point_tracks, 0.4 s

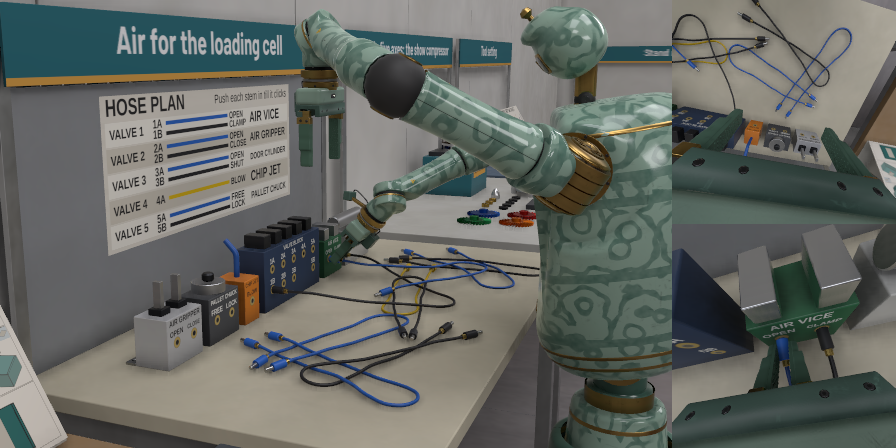R 3 83 2026, -60 70 40, 40 -17 90, 14. L -27 -122 1465, 0 98 20, -40 18 -90, 110. Base. Camera 532, 0 -98 -20
0: (365.9, 222.7, 1.978)
1: (333.4, 257.9, 2.011)
2: (339.0, 255.0, 2.042)
10: (319.6, 87.0, 1.441)
11: (304.5, 159.0, 1.407)
12: (334.5, 151.1, 1.524)
base: (0.000, 0.000, 0.000)

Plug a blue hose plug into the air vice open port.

0: (362.7, 222.0, 1.982)
1: (330.3, 256.2, 2.018)
2: (334.7, 254.0, 2.043)
10: (318.8, 87.4, 1.442)
11: (303.8, 159.5, 1.407)
12: (333.8, 151.5, 1.524)
